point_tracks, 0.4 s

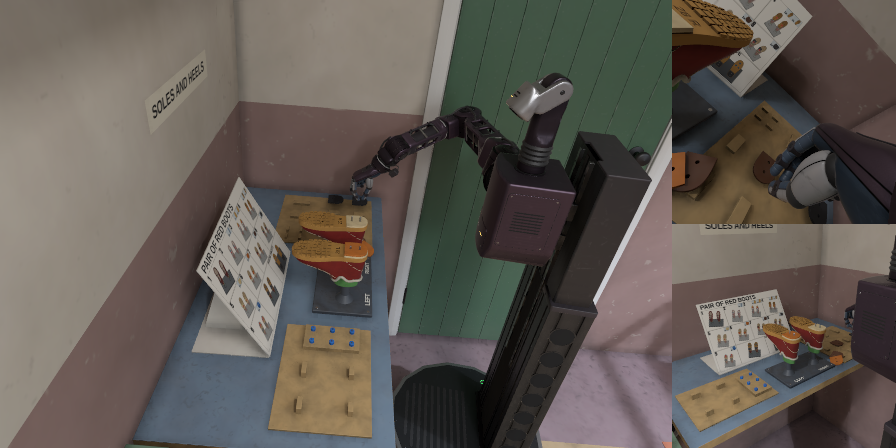R 81 -89 1516, -6 83 56, -100 -8 1, 2, tips 12 32 105, 20 47 105, 5 46 105, -9 34 55, -18 33 50. Base. Camera 1676, 6 -83 -56
0: (363.0, 162.9, 1.449)
1: (363.0, 196.1, 1.516)
2: (356.2, 195.6, 1.516)
3: (0.012, 0.032, 0.105)
4: (0.020, 0.047, 0.105)
5: (0.005, 0.046, 0.105)
6: (-0.009, 0.034, 0.055)
7: (-0.018, 0.033, 0.050)
base: (0.000, 0.000, 0.000)

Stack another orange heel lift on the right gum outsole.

0: (362.6, 169.2, 1.442)
1: (372.3, 201.8, 1.513)
2: (348.0, 201.7, 1.508)
3: (0.013, 0.001, 0.105)
4: (0.020, 0.077, 0.105)
5: (0.005, 0.075, 0.105)
7: (-0.017, 0.033, 0.050)
